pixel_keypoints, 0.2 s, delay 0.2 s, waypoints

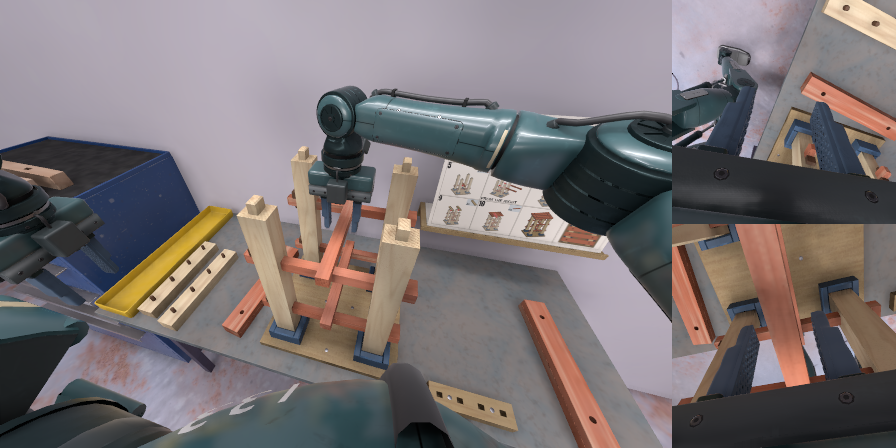R 11 -2 459, 0 76 65, 97 16 -20, 46. L -380 89 348, 0 77 64, 12 -64 76, 48. Base. Head 15 41. Camera 630, 0 -76 -65

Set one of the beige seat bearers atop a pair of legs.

R558378361519465382553482392 L240491795307546713262583753 B500500500
